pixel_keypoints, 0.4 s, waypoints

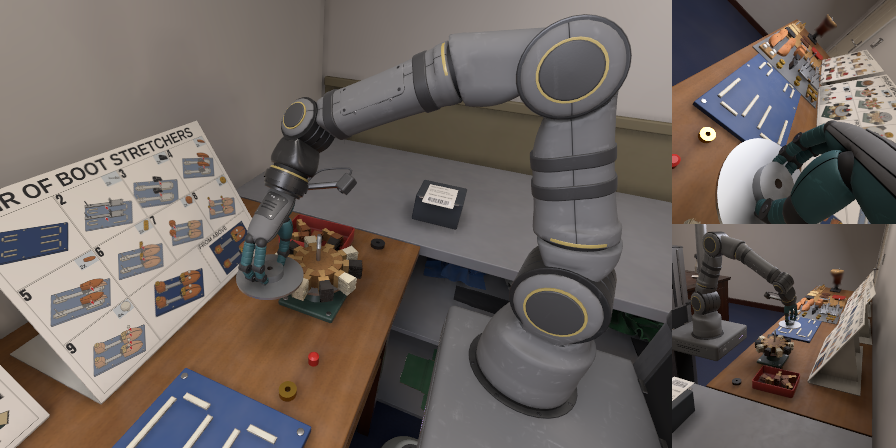R -97 66 531, -6 84 53, -55 42 -72, 31, tips 12 17 104, 20 61 105, 6 61 105. Base. Camera 486, 6 -85 -53

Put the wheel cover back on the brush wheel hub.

R476393599482492571465502604t501517495i499492498m499491497 B500500500
